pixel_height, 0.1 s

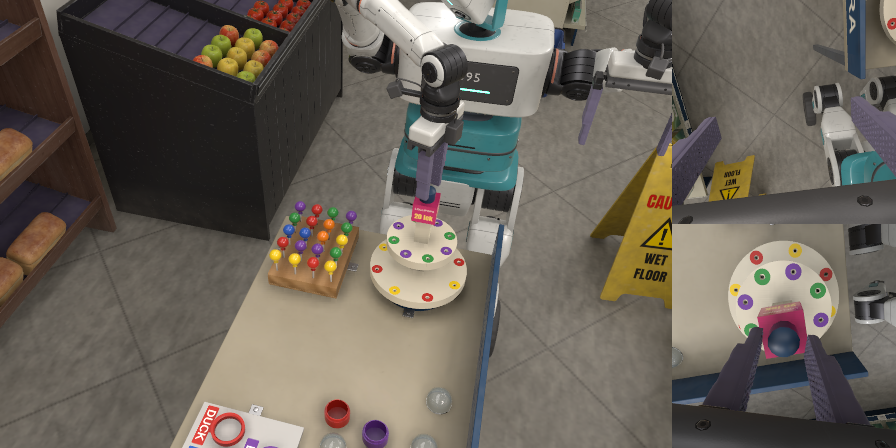R 180 773 935, 0 100 0, 56 0 83, 42. L 530 674 942, 0 100 0, -97 0 25, 128. Base. Camera 1027, 0 68 73, 100 0 0

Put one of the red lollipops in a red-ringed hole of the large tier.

R426171287500498500500 L621141353 B500500500
